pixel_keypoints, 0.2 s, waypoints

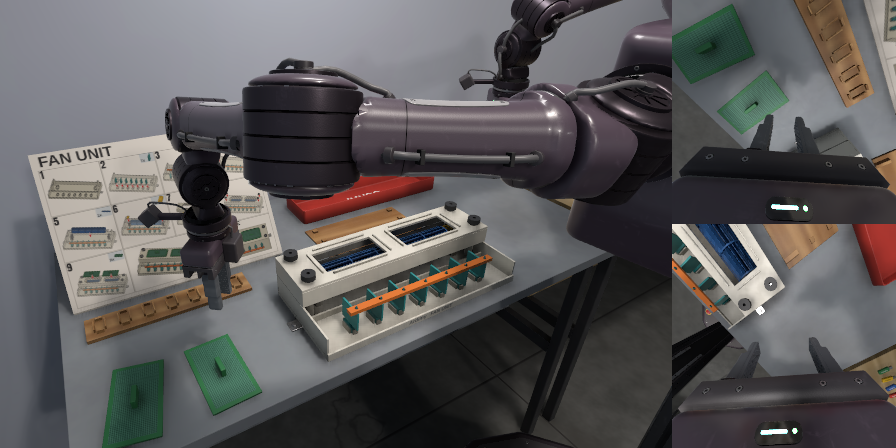R 345 -157 970, -1 86 51, -1 -51 86, 70. L -189 115 737, 0 86 51, 16 -51 85, 30. Base. Camera 569, 1 -86 -51

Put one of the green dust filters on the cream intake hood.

R670306500 L357532476369610478368641478 B500500500
